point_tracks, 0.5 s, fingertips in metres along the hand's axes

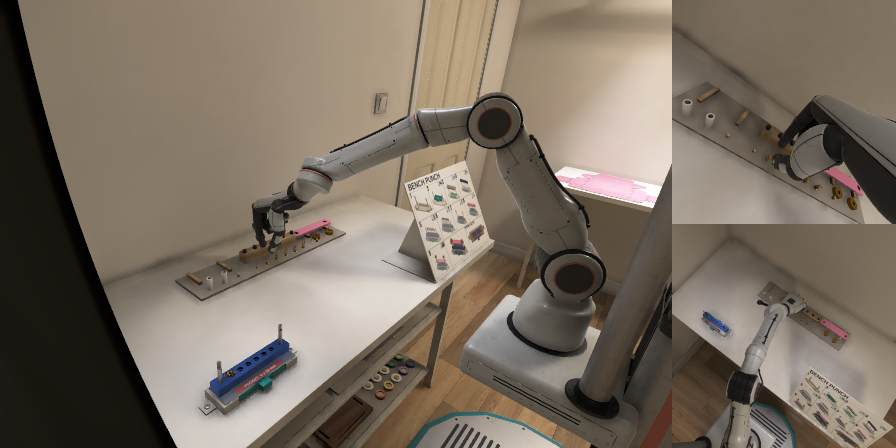R -198 58 1144, -15 87 47, -75 -40 52, 4, tips 21 48 176, 22 85 178, 9 62 105, -14 57 94, -31 56 85. Base. Camera 1406, 7 -91 -41
0: (269.3, 206.0, 1.088)
1: (269.2, 244.9, 1.138)
2: (263.7, 241.3, 1.151)
3 thumb: (0.021, 0.048, 0.176)
4 index: (0.022, 0.085, 0.178)
5 middle: (0.009, 0.062, 0.105)
6 ring: (-0.014, 0.057, 0.094)
7 little: (-0.031, 0.056, 0.085)
base: (0.000, 0.000, 0.000)

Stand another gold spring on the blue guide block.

0: (269.6, 217.1, 1.102)
1: (269.5, 255.2, 1.152)
2: (264.0, 251.5, 1.164)
7 little: (-0.030, 0.056, 0.085)
